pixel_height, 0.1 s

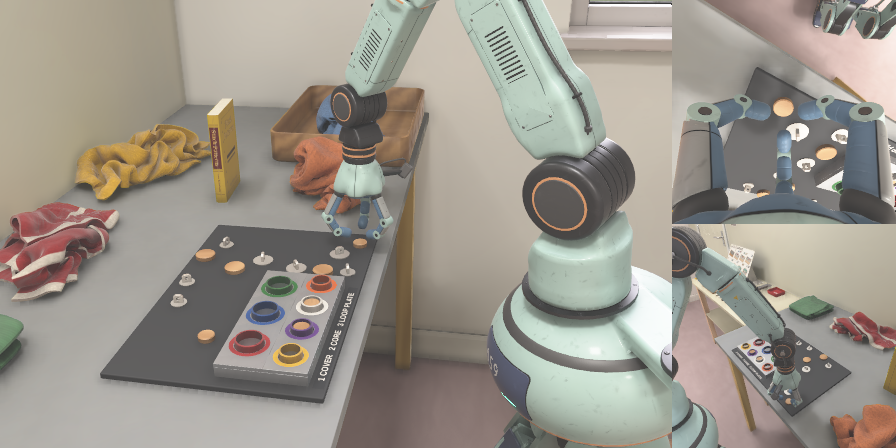R 29 598 1189, 0 100 0, -22 0 -98, 34, tips 0 -25 132, 22 13 132, -21 12 132. Base. Camera 633, -1 44 90, 100 3 0

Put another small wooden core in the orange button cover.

R359238025t500500500i500500500m500500500 B500500500
